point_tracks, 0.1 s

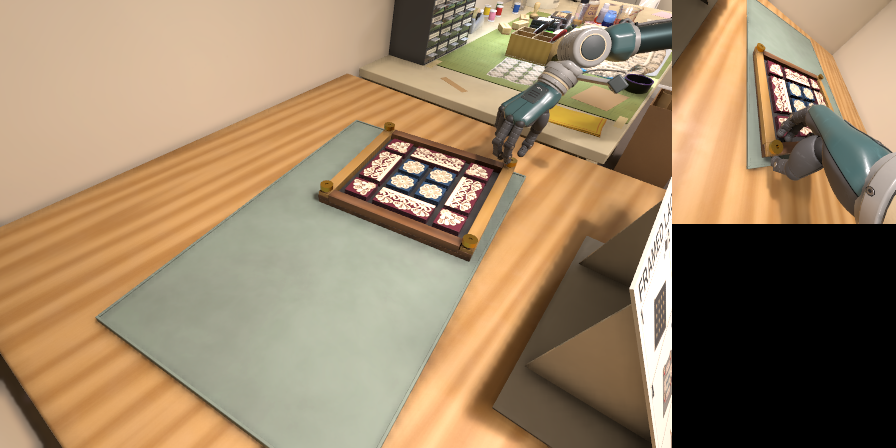R 365 -145 871, -6 76 65, -89 26 -38, 32, tips 15 23 124, 24 71 125, 6 71 126, -10 40 64, -21 39 59. Base. Camera 522, 3 -75 -66
0: (534.3, 96.8, 0.794)
1: (521.9, 150.0, 0.882)
2: (503.5, 154.8, 0.861)
3: (0.015, 0.023, 0.124)
4: (0.024, 0.071, 0.125)
5: (0.006, 0.071, 0.126)
6: (-0.010, 0.040, 0.064)
7: (-0.021, 0.039, 0.059)
base: (0.000, 0.000, 0.000)

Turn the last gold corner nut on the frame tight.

0: (533.2, 96.3, 0.795)
1: (517.7, 148.0, 0.887)
2: (507.7, 157.1, 0.855)
4: (0.024, 0.070, 0.125)
6: (-0.010, 0.040, 0.065)
7: (-0.021, 0.039, 0.060)
